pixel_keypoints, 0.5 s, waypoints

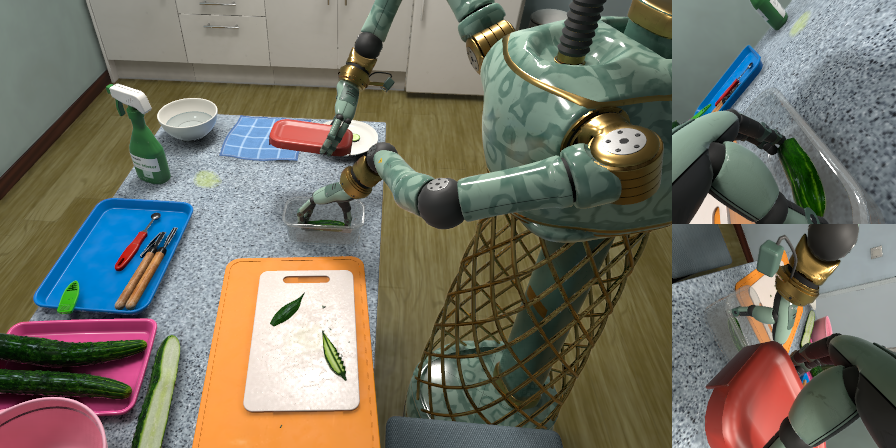R -12 -177 1058, -45 67 58, -9 62 -78, 81, tips 12 -19 99, 17 89 104, 4 87 106. L -18 -1 1034, -3 75 66, 100 8 -4, 76, tips 13 3 104, 18 -86 105, 3 -85 106. Camera 1466, 0 -75 -67

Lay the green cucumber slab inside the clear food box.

R521301500496356497491389502t499503501i500494502m500495500 L491433508512507507469501507t500501500i500499500m500499500
